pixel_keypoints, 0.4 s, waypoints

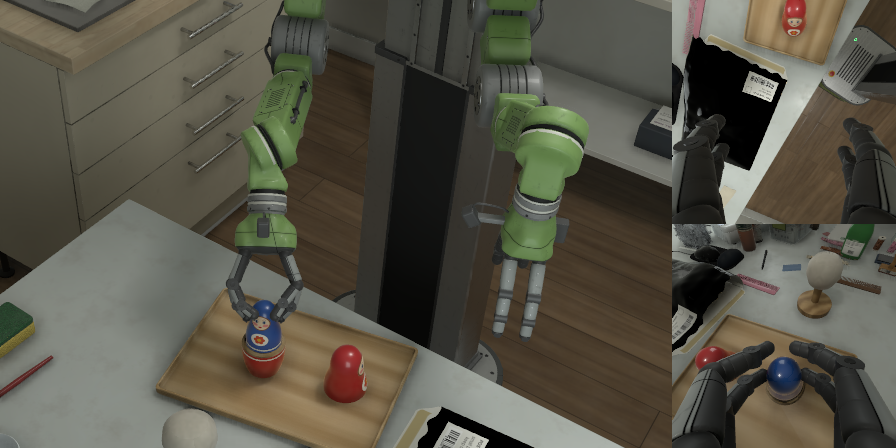R -109 134 1552, -3 100 -9, -100 -3 -4, 15, tips 18 -17 144, 18 14 143, -18 25 146, -18 -26 146. L 242 95 1432, -9 78 62, 12 -61 78, 126, tips 18 74 147, 18 -74 147, -18 -74 147, -18 74 147. Base. Camera 1247, 5 -76 -65

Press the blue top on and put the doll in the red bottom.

R430528509441646509413645509t500496501i500505501m500493498r500507498 L691500500 B500500500
